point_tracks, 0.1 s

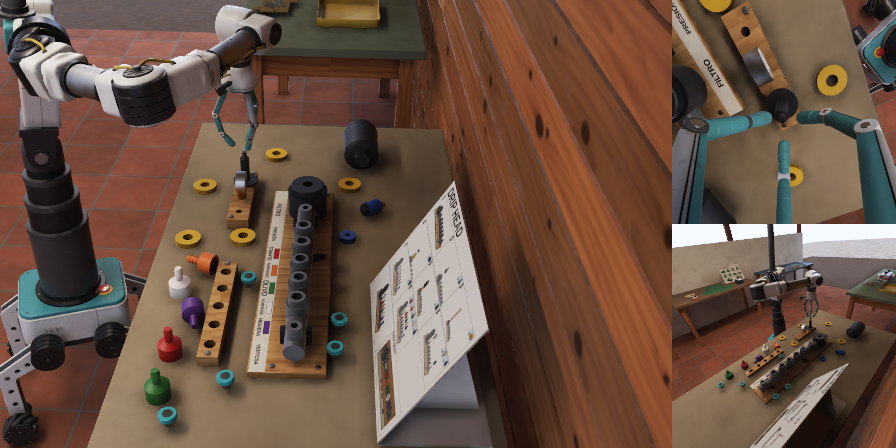R -225 -198 1849, -2 82 57, -55 -49 68, 35, tips 0 -23 200, 20 12 200, -21 12 200. Base. Camera 1024, 2 -83 -56
0: (239.5, 95.4, 1.781)
1: (247.0, 145.7, 1.831)
2: (236.6, 136.4, 1.868)
3: (0.000, -0.023, 0.200)
4: (0.020, 0.012, 0.200)
5: (-0.021, 0.012, 0.200)
base: (0.000, 0.000, 0.000)

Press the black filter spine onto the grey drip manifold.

0: (240.5, 106.7, 1.797)
1: (248.0, 156.2, 1.846)
2: (237.7, 146.8, 1.883)
3: (0.000, -0.024, 0.200)
5: (-0.020, 0.012, 0.200)
